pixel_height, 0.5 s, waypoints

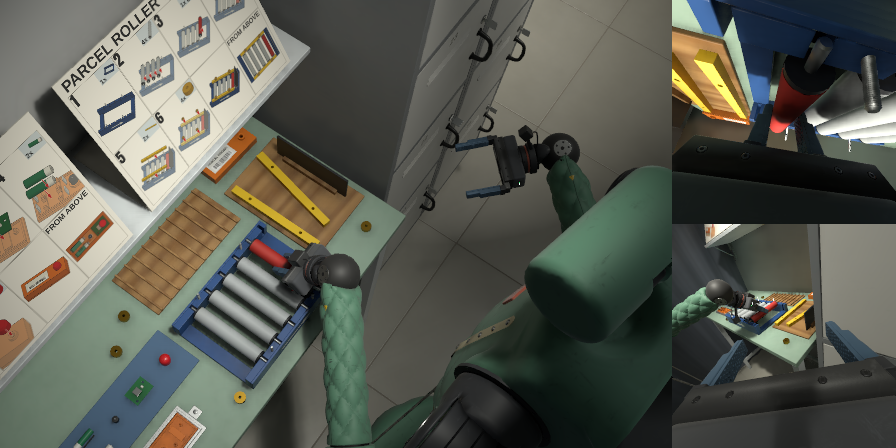R 370 1545 862, -97 19 -14, -14 2 99, 110. L -32 1682 683, -56 73 40, -58 0 -82, 31. Base. Camera 1742, 5 90 42, 100 -5 0

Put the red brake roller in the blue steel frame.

R465169197500499500500 L283265049500501500469 B500500500
